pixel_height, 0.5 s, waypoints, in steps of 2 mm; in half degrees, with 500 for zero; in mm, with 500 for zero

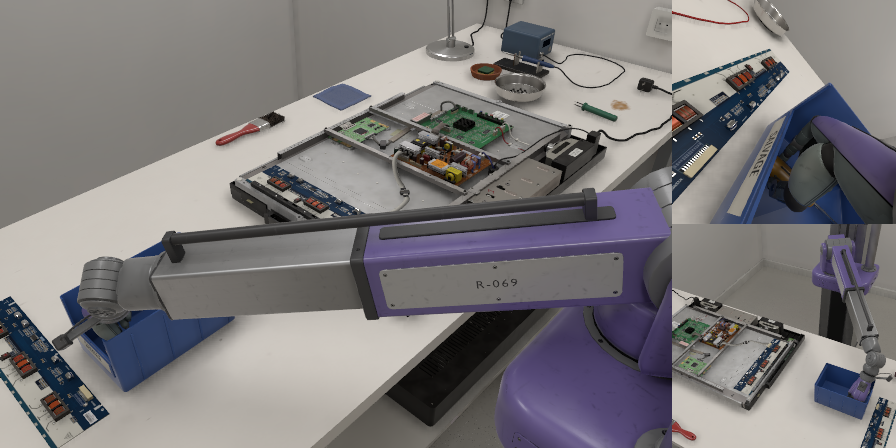R -387 774 712, 15 99 6, -67 6 74, 8, tips 15 26 122, 16 62 122, 6 34 83, -8 30 75, -17 31 67. Camera 1596, -1 59 80, 100 2 0

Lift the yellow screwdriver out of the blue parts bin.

R117342412501500500492t501514496i502489497m500497493r500498493l502499492
